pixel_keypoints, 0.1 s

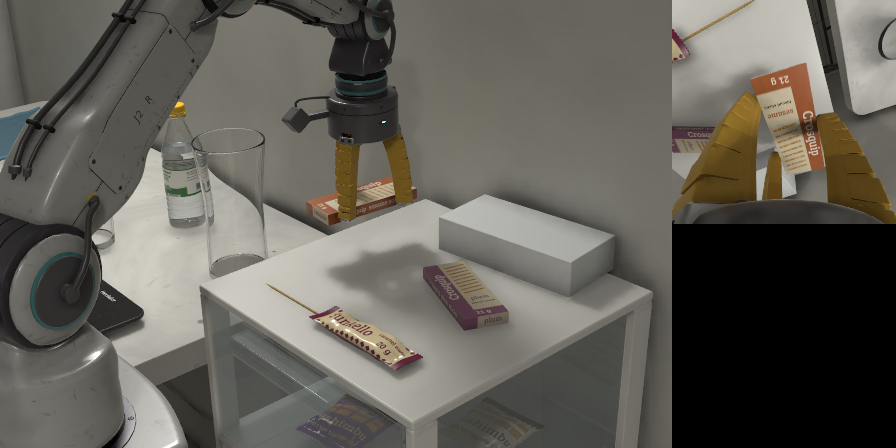R 38 -26 1291, 5 91 42, -53 -34 78, 73. Camera 588, -4 -91 -42

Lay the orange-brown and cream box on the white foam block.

R554328491569483490547443494
